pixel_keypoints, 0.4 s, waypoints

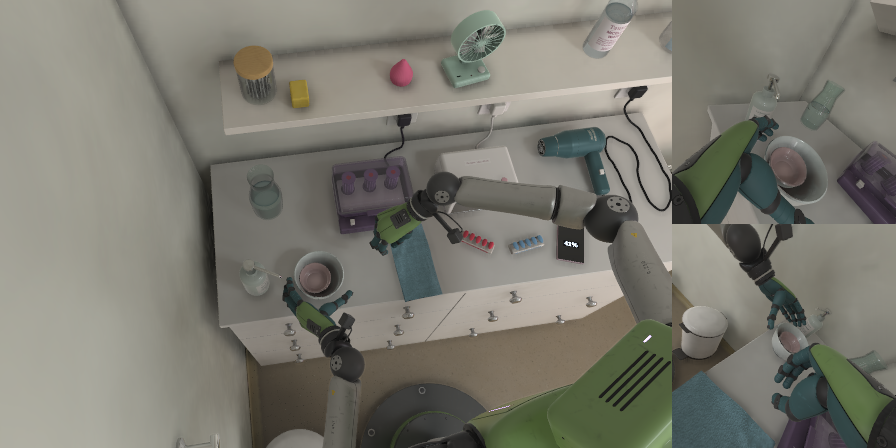R 129 54 1248, -6 42 90, -92 34 -22, 13, tips 15 32 124, 24 60 125, 6 60 125, -10 41 64, -22 39 57. L -40 152 1238, 19 -57 80, 98 20 -8, 96, tips 19 26 115, 21 -121 115, 4 -118 117, -12 -116 116, -27 -109 99. Camera 1272, 1 -41 -91

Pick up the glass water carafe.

R567497502564526501554531502t500500500i500499500m500500500r500499502l501500503 L498627463527575469478569464t496505496i500495496m500493495r500490493l498488489
